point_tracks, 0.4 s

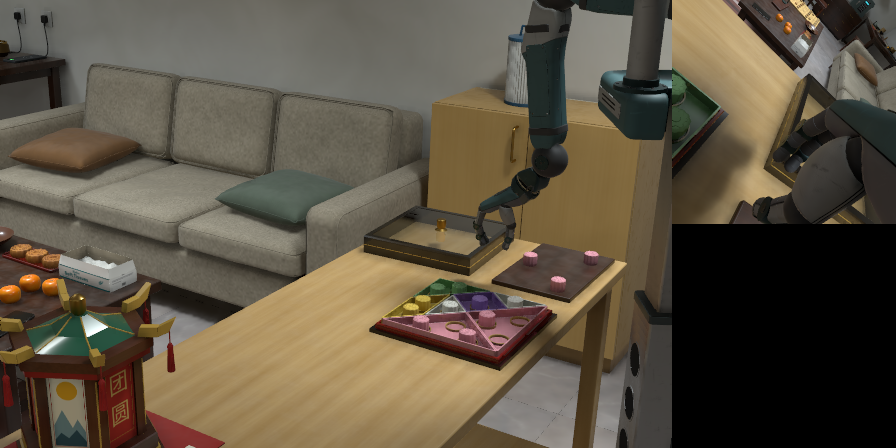R 357 40 2085, 2 94 35, -79 -20 58, 39, tips 15 20 125, 21 73 126, 4 74 126. Base. Camera 834, 1 -94 -33
0: (495.8, 189.9, 2.043)
1: (505.3, 243.4, 2.068)
2: (482.0, 237.9, 2.102)
3: (0.015, 0.020, 0.125)
4: (0.021, 0.073, 0.126)
5: (0.004, 0.074, 0.126)
base: (0.000, 0.000, 0.000)

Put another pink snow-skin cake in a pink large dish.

0: (524.0, 186.7, 2.122)
1: (534.4, 237.1, 2.153)
2: (513.4, 230.7, 2.192)
3: (0.015, 0.019, 0.124)
